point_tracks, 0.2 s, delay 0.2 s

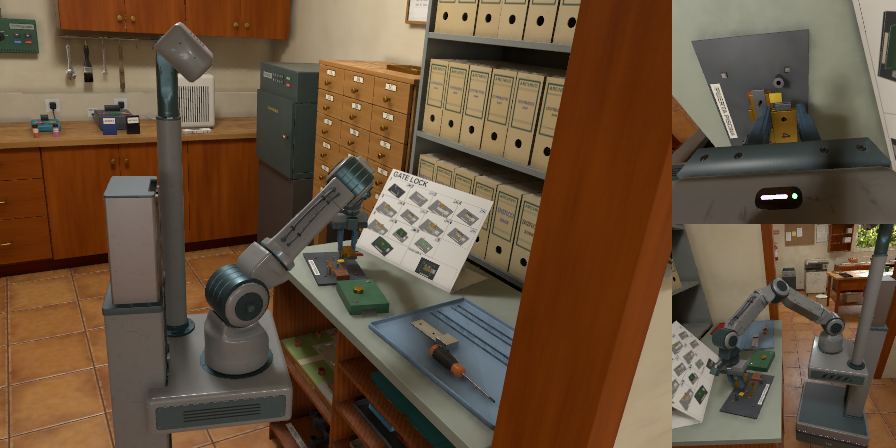R 34 75 1788, -7 93 35, 96 -2 26, 32. Base. Camera 750, 7 -94 -35
0: (348.7, 211.0, 1.746)
1: (337.7, 246.8, 1.781)
2: (353.4, 246.3, 1.795)
base: (0.000, 0.000, 0.000)

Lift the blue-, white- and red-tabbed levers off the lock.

0: (373.7, 213.5, 1.755)
1: (364.1, 249.2, 1.792)
2: (376.5, 248.6, 1.803)
